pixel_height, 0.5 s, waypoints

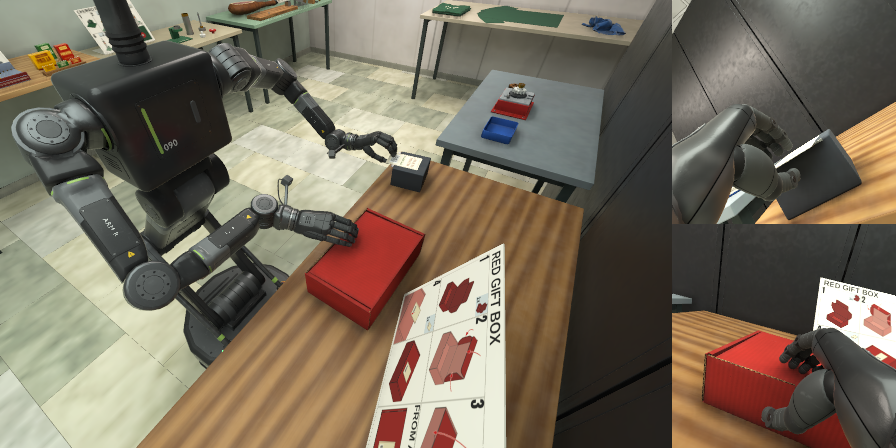R 15 629 590, 67 72 18, 70 -54 -47, 60, tips 15 10 124, 21 84 125, 4 84 125, -13 84 122, -27 87 109. L 185 634 962, 78 49 -38, -45 87 22, 24, tips 15 -27 124, 21 -66 125, 4 -66 125, -13 -66 121, -28 -68 109. Base. Camera 712, -1 71 70, 100 1 0

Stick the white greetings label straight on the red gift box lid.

R343232079501500501501t500500500i500500500m500500500r499491500l499500500 L392154090500500500498t500499500i500501500m500502499r500499500l500500500 B500501500
